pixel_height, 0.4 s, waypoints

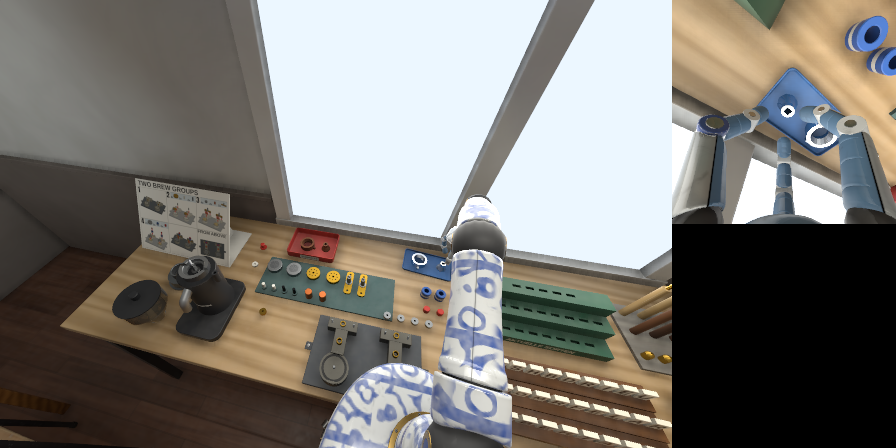R 433 753 566, 1 100 0, -99 1 13, 41, tips 0 -29 147, 25 15 146, -25 14 146. Base. Camera 846, 0 71 70, 100 0 0

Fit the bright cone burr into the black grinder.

R446256078500500500501t500500500i500500500m500500500 B500500500
